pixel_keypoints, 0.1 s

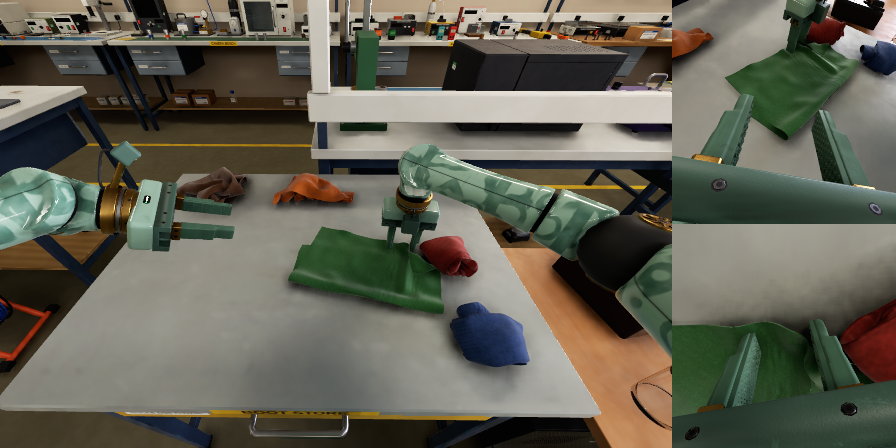R 156 48 609, 0 73 68, 99 9 -10, 42. L -187 -7 431, 85 9 52, 34 65 -68, 50. Base. Head 0 43. Camera 1270, 0 -73 -68

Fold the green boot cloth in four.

R574471504 L300480500
